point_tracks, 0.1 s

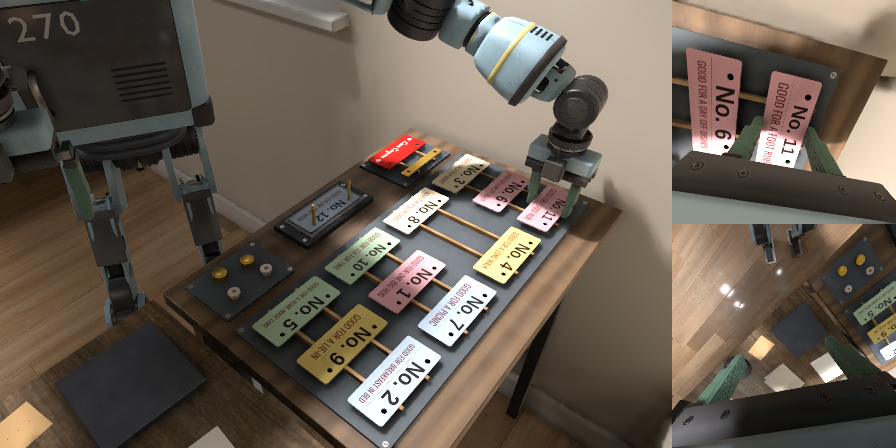R -352 -7 596, 2 77 64, 95 -22 24, 110. L 401 -39 974, 2 76 64, 75 42 -51, 57. Base. Camera 627, -2 -77 -64
0: (-17.4, 124.7, 0.519)
1: (-32.9, 229.6, 0.581)
2: (89.7, 205.2, 0.611)
10: (565.1, 147.5, 0.896)
11: (568.2, 210.5, 0.954)
12: (528.8, 194.3, 0.993)
base: (0.000, 0.000, 0.000)

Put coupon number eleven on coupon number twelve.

0: (-17.5, 124.5, 0.519)
1: (-33.0, 229.5, 0.580)
2: (89.6, 205.0, 0.611)
10: (566.1, 133.6, 0.878)
11: (567.5, 198.0, 0.937)
12: (530.5, 183.2, 0.974)
